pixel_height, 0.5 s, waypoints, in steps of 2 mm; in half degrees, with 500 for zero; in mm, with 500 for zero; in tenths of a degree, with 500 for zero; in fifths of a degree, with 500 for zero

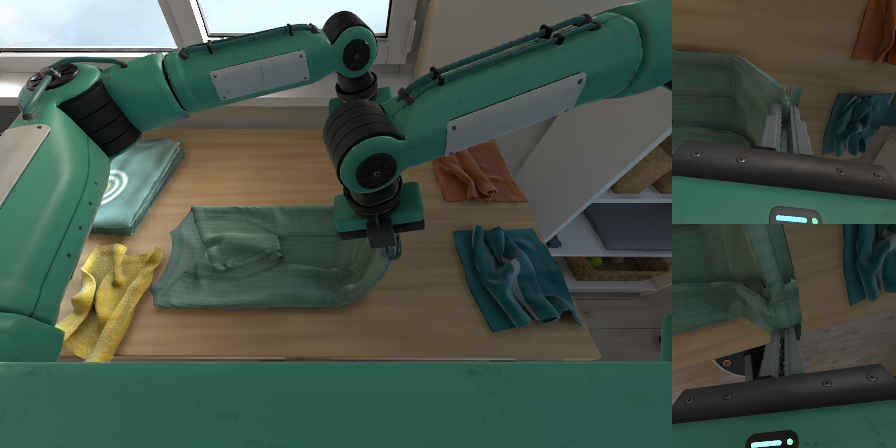R 81 390 232, 26 97 1, 97 -26 0, 3. L 70 391 459, 25 97 0, 97 -25 -4, 8. Base. Head 0 54. Camera 1356, 0 81 58, 100 0 0

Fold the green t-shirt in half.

R386247482500500500497 L370151482500500500499 B500541500
